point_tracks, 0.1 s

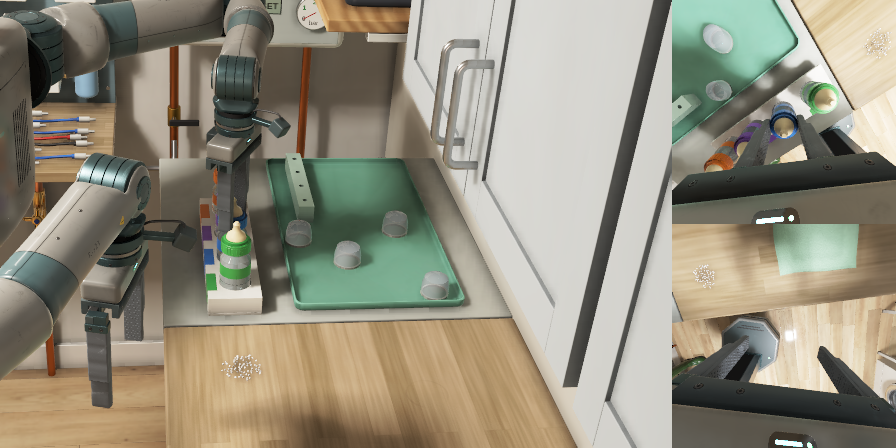R -279 179 1374, -8 86 51, -12 50 -86, 128. L -179 -12 1846, -7 86 50, -31 46 -83, 48. Base. Camera 1052, 8 -86 -51
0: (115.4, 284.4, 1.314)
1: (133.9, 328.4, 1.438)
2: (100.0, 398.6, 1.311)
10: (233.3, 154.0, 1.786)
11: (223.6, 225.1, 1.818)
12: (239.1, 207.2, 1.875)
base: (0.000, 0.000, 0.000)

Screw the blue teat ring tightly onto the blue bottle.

0: (115.7, 284.5, 1.314)
1: (134.0, 328.5, 1.438)
2: (100.2, 398.6, 1.311)
10: (233.7, 154.8, 1.787)
11: (216.4, 220.3, 1.833)
12: (246.6, 213.5, 1.861)
